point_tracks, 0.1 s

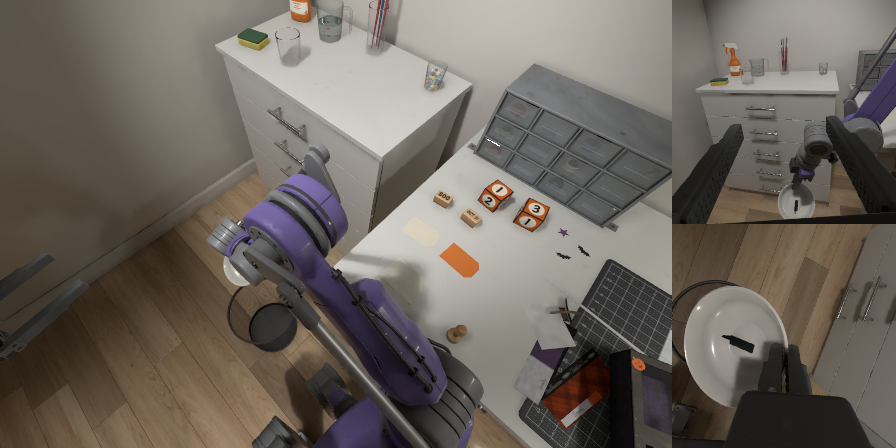R -262 77 942, -9 19 98, 44 -87 21, 3. L -425 78 486, 52 -68 52, 86 42 -30, 80. Camera 1477, 0 -54 -84
0: (238.6, 243.6, 0.824)
1: (245.1, 252.3, 0.939)
2: (249.0, 245.3, 0.944)
10: (-28.4, 341.9, 0.424)
11: (78.3, 289.3, 0.471)
12: (39.7, 258.7, 0.502)

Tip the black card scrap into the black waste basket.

0: (233.2, 249.7, 0.813)
1: (243.8, 252.0, 0.933)
2: (246.8, 245.8, 0.934)
10: (-28.4, 342.0, 0.424)
11: (78.2, 289.3, 0.471)
12: (39.6, 258.8, 0.501)
